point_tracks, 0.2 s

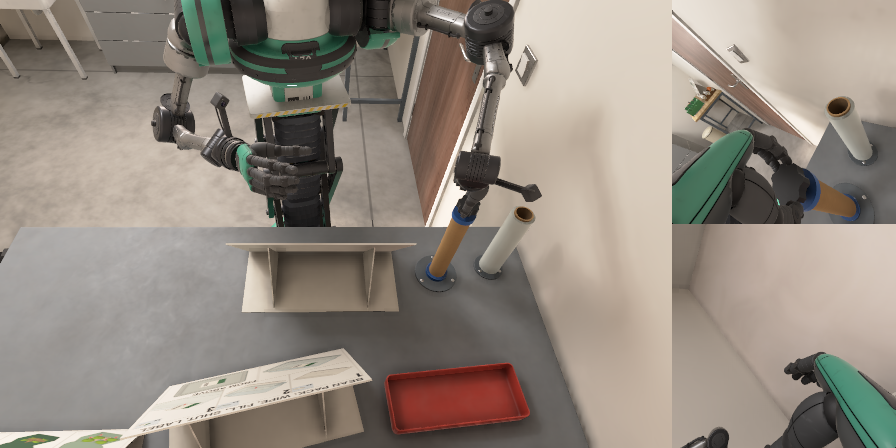R -67 -112 704, 99 5 -13, -14 49 -86, 96, tips 15 -12 123, 21 106 124, 4 106 125, -13 107 122, -28 104 102. L 300 -46 888, -4 60 80, -49 69 -54, 43, tips 15 -17 124, 24 -75 125, 5 -75 126, -10 -43 55, -22 -42 51. Base. Camera 987, 4 -60 -80
0: (233.3, 158.3, 0.719)
1: (304.2, 149.8, 0.754)
2: (290.0, 172.5, 0.654)
3: (0.015, -0.012, 0.123)
4: (0.021, 0.106, 0.124)
5: (0.004, 0.106, 0.125)
6: (-0.013, 0.107, 0.122)
7: (-0.028, 0.104, 0.102)
10: (486.5, 164.3, 0.792)
11: (463.8, 212.1, 0.871)
12: (472.3, 193.6, 0.905)
13: (0.015, -0.017, 0.124)
14: (0.024, -0.075, 0.125)
15: (0.005, -0.075, 0.126)
16: (-0.010, -0.043, 0.055)
17: (-0.022, -0.042, 0.051)
base: (0.000, 0.000, 0.000)

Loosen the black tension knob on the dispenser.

0: (233.2, 158.4, 0.719)
1: (304.2, 149.8, 0.754)
2: (289.9, 172.6, 0.654)
10: (486.5, 164.5, 0.792)
11: (459.5, 211.9, 0.871)
12: (476.5, 194.1, 0.905)
13: (0.015, -0.010, 0.124)
14: (0.023, -0.083, 0.125)
15: (0.005, -0.082, 0.126)
16: (-0.010, -0.041, 0.059)
17: (-0.022, -0.040, 0.053)
